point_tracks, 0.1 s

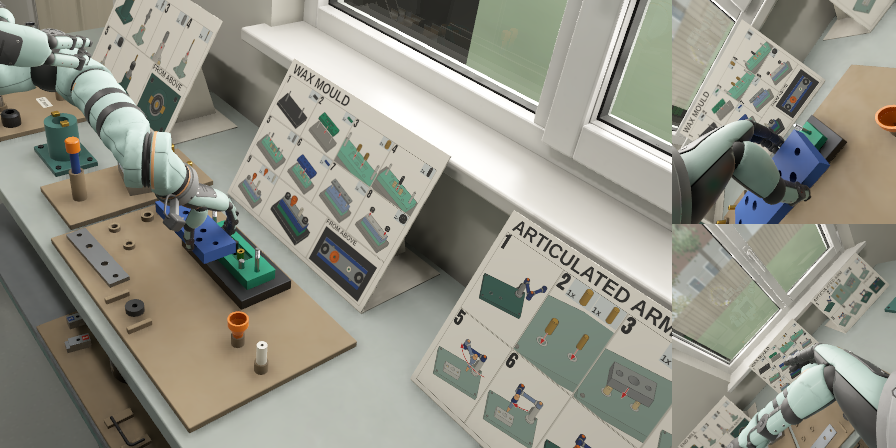R -332 -222 806, -10 -44 89, 88 38 29, 81, tips 13 -10 103, 18 89 104, 3 90 105. L -199 22 1125, -17 73 66, -79 30 -54, 50, tips 13 -8 105, 17 -70 105, 3 -70 106. Camera 827, 9 -80 -59
0: (6.9, 50.6, 0.699)
1: (-5.5, 5.0, 0.792)
2: (83.6, 46.3, 0.821)
3: (0.013, -0.010, 0.103)
4: (0.018, 0.089, 0.104)
5: (0.003, 0.090, 0.105)
10: (212.8, 177.6, 1.046)
11: (188.1, 243.7, 1.106)
12: (227.4, 230.1, 1.143)
13: (0.013, -0.008, 0.105)
14: (0.017, -0.070, 0.105)
15: (0.003, -0.070, 0.106)

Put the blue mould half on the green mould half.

0: (7.5, 50.8, 0.700)
1: (-5.1, 5.2, 0.792)
2: (84.0, 46.4, 0.821)
10: (240.3, 168.4, 1.063)
11: (218.7, 232.3, 1.128)
12: (248.5, 221.7, 1.157)
13: (0.015, -0.045, 0.095)
14: (0.017, -0.045, 0.100)
15: (0.003, -0.055, 0.102)
